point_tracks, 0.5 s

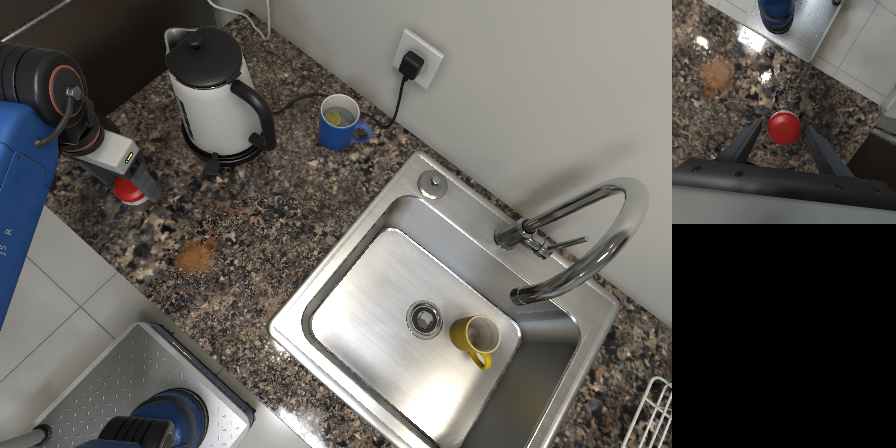R -374 -71 668, -11 31 94, -94 -35 1, 80. Camera 1619, 11 -30 -95
0: (96.4, 151.9, 0.555)
1: (155.6, 193.8, 0.668)
2: (104.0, 174.8, 0.669)

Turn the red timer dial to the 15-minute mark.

0: (96.4, 151.9, 0.555)
1: (145.3, 190.0, 0.668)
2: (114.3, 178.6, 0.668)
